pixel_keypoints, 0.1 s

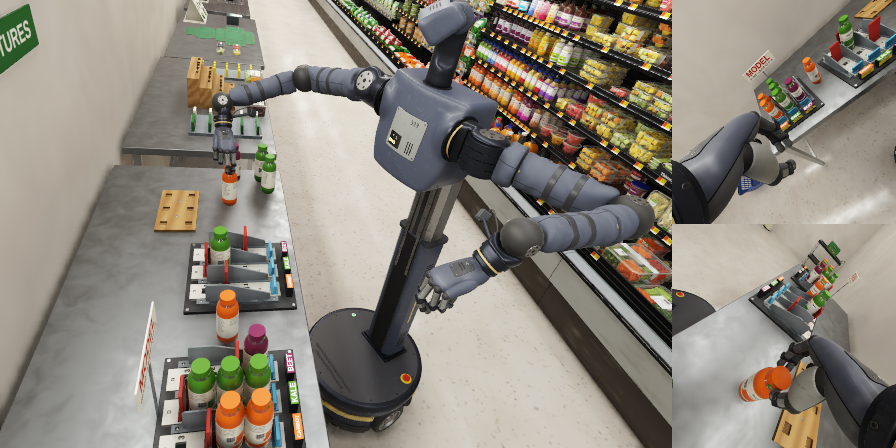R -380 -203 1480, -16 80 59, 29 60 -74, 36, tips 15 21 124, 24 71 126, 6 71 126, -10 40 66, -21 39 60. L 203 167 856, -15 79 59, 98 2 21, 18, tips 15 -30 124, 24 -64 125, 6 -63 125, -10 -41 66, -21 -39 59. Base. Camera 921, 16 -79 -59

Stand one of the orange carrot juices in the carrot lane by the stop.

R393369502392411497394419506t500498500i500499500m500494500r500500500l500500500 L615555500607619501587619499t500501500i500500500m500500500r500500500l500500500
